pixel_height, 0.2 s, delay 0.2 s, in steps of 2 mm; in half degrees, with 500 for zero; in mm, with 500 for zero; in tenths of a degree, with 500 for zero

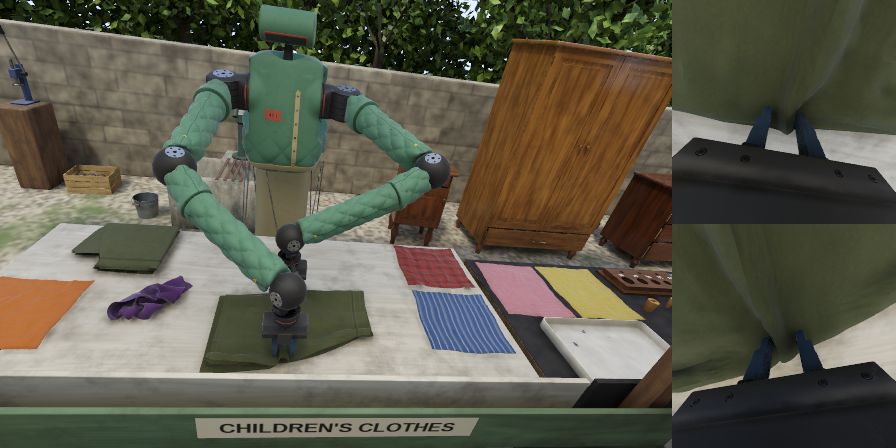R -47 749 626, 0 100 0, 100 0 9, 34. L -66 748 856, 0 100 0, -100 0 -8, 33. Base. Camera 1565, 6 48 87, 99 -12 0

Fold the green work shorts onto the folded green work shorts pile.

R282351407500500500495 L286292407500499500495 B500500500
